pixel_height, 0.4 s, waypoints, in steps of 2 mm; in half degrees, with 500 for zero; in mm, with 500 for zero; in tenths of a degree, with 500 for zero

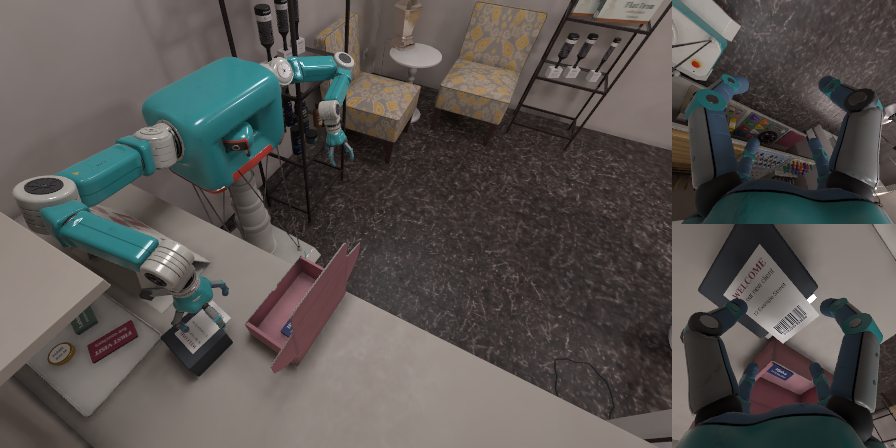R -304 710 295, 0 100 0, 61 0 79, 99, tips 0 -57 123, 56 0 123, 0 56 123, -56 0 123. L 28 872 1057, 22 97 -13, 52 0 86, 96, tips 0 54 123, 55 0 123, 0 -55 123, -55 0 123. Base. Camera 1696, 1 79 62, 100 -1 0

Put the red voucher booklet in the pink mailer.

R148327484501555500501t500500500i500500500m500500500r500500500 L339156412500500500501t500499500i501500500m500500500r500500500 B500500500
